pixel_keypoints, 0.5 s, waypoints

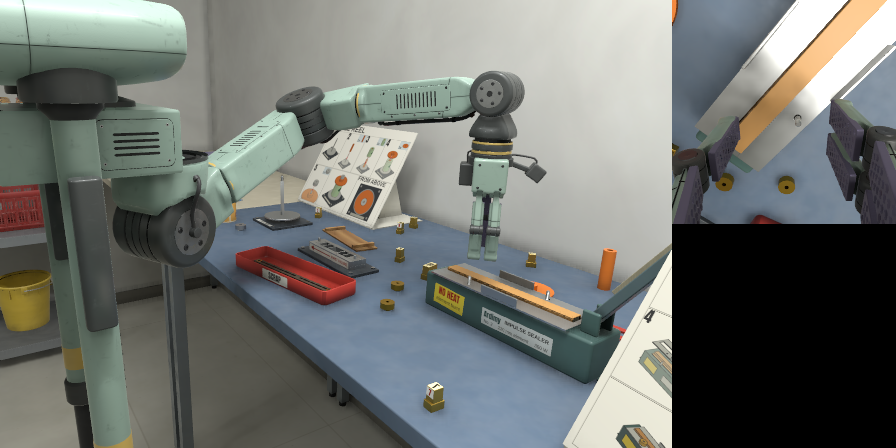R 247 33 863, -2 96 27, -25 26 -93, 65. Base. Camera 1246, 2 -96 -27

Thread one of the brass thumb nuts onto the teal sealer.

R600412578583504550608514601 B500500500
